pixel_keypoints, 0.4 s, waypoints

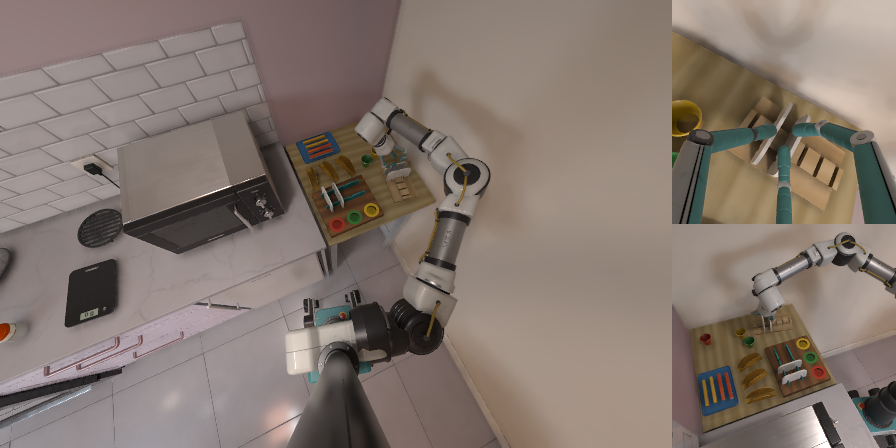R 272 -287 1001, 55 12 83, 35 86 -36, 21, tips 0 -16 200, 15 9 200, -14 8 199. Base. Camera 1814, 0 -38 -92

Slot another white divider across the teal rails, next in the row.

R552387524559398521563411516t500499500i500501499m500500500 B500500500
